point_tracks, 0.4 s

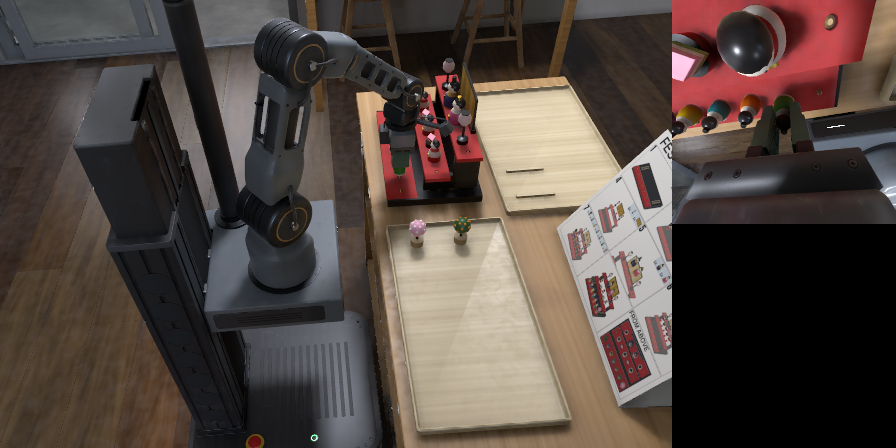R 150 -152 1372, 6 70 71, 2 71 -70, 17. Base. Camera 962, -6 -70 -72
0: (400.1, 115.4, 1.287)
1: (398.4, 153.0, 1.385)
2: (399.9, 163.0, 1.359)
base: (0.000, 0.000, 0.000)

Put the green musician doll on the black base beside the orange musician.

0: (400.3, 116.5, 1.288)
1: (398.4, 154.6, 1.385)
2: (399.7, 163.1, 1.363)
